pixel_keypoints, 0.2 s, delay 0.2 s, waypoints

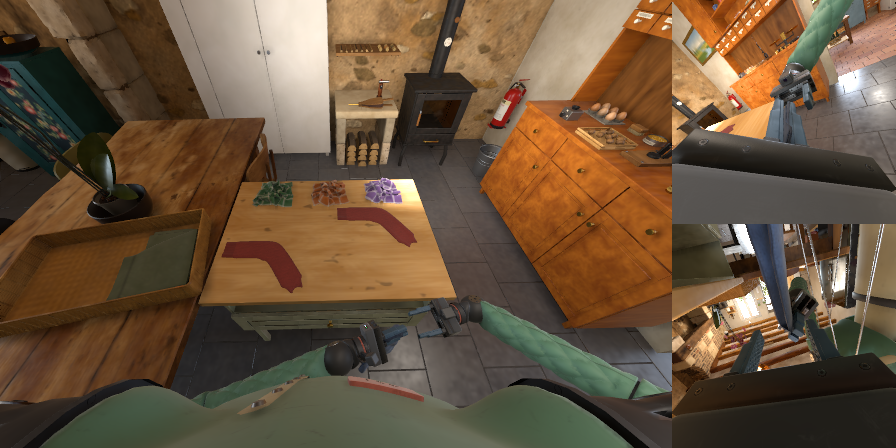R 262 324 743, -97 19 -15, 24 75 -62, 60. L 200 322 694, 94 -27 22, 25 96 11, 4. Base. Head 0 50. Camera 1610, 0 -64 -77

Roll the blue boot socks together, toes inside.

R600642496562636497570670504 L529680501566661500564654502 B500500500
